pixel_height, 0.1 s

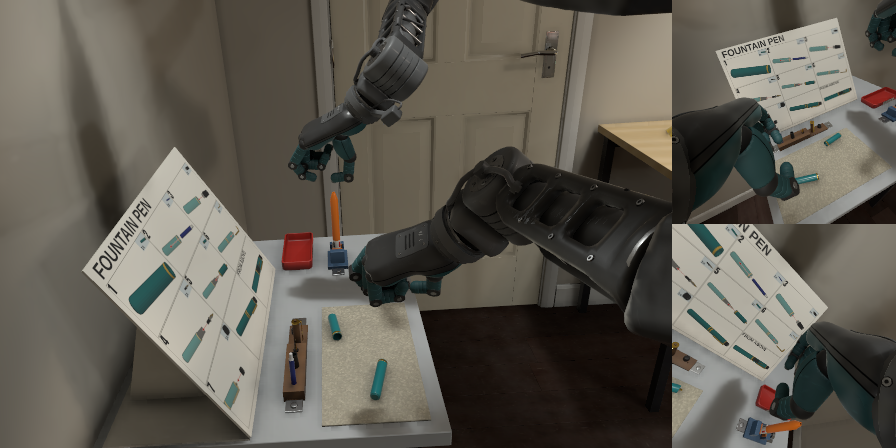R -41 350 865, -8 98 18, -99 -9 8, 12, tips 17 27 105, 18 64 106, 6 43 74, -10 41 65. L 53 390 588, -1 92 39, 100 5 -9, 18, tips 17 -23 106, 17 -68 108, 6 -44 74, -10 -40 66. Base. Camera 559, -2 44 90, 100 6 0

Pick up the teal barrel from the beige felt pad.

R322194196508468500499t500500501i500501501m500500501r500500501 L411319131492511503497t500498500i500500500m500500500r500500500 B500500500
